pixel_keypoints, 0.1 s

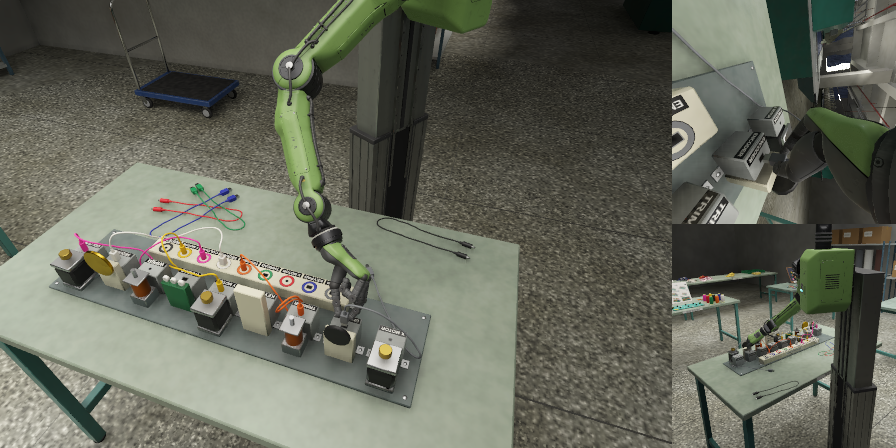R 17 178 834, -20 98 -5, 96 18 -21, 3, tips 16 36 125, 15 62 125, 7 45 63, -10 43 55. Base. Camera 796, -1 -75 -66

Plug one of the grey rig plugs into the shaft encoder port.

R519545503503630502511632503t502513496i502487496m500500500r500500500 B500500500
